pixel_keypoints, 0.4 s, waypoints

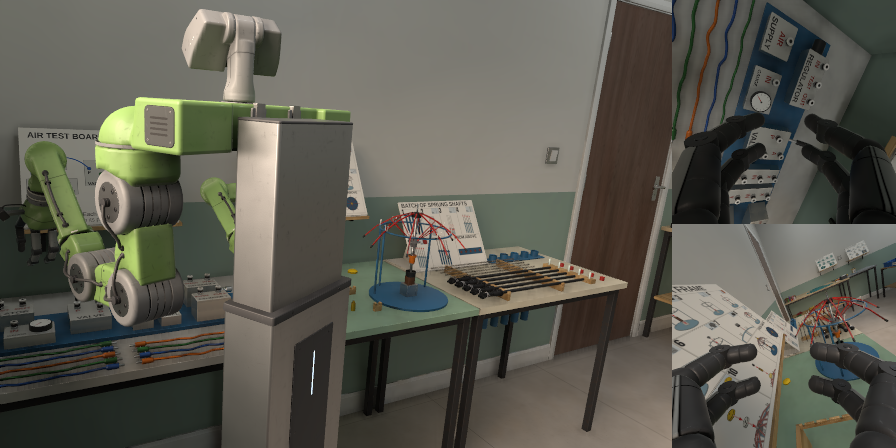R -153 -97 1698, 83 -2 56, 48 56 -68, 47, tips 18 -32 131, 18 31 130, -18 32 131, -18 -32 130. L -724 69 1253, -35 83 43, -68 -54 49, 40, tips 18 28 147, 18 -28 146, -18 -28 147, -18 28 146. Base. Camera 639, 7 -97 -22

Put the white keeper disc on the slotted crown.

R395488494420467498434481497t500500501i500500500m500500500r500501500 L205479500195531500205552500t500500500i500500500m500500500r500500500 B500500500
